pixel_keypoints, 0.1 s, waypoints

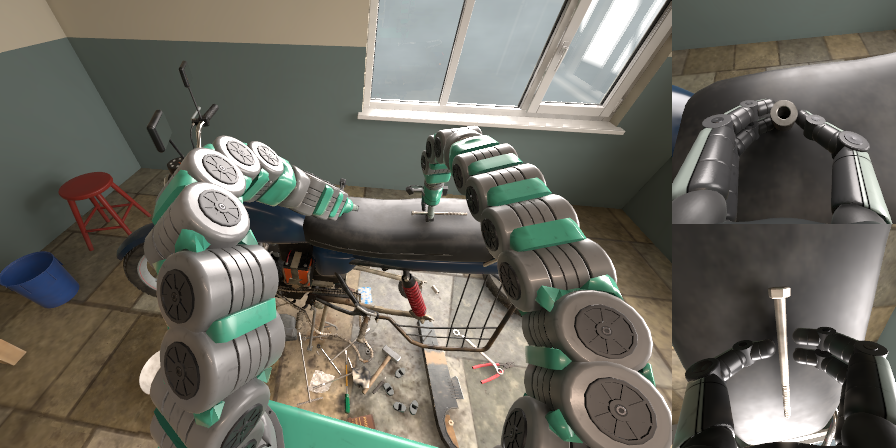R 326 -36 977, 12 61 78, 12 -79 60, 16, tips 0 -17 129, 12 16 131, -12 16 131. L 31 -69 1012, 19 -3 98, 96 24 -17, 19, tips 0 19 144, 12 -17 146, -12 -17 146. Camera 1496, 0 -72 -69

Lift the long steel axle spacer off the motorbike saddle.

R595448501590488504589480498t500503501i500495500m500495500 L502469500510471501504470499t500486495i500510496m500511496
